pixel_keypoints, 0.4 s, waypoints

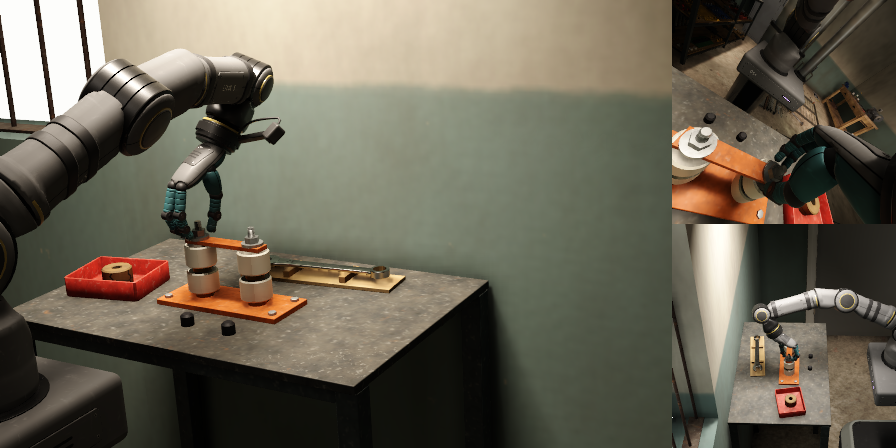R -190 5 1483, 7 96 29, -79 23 -57, 27, tips 12 20 104, 20 59 105, 5 59 105. Base. Camera 1319, -6 -96 -28

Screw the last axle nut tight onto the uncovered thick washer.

R353377500373500498351508502t500507500i500495500m500495500 B500500500
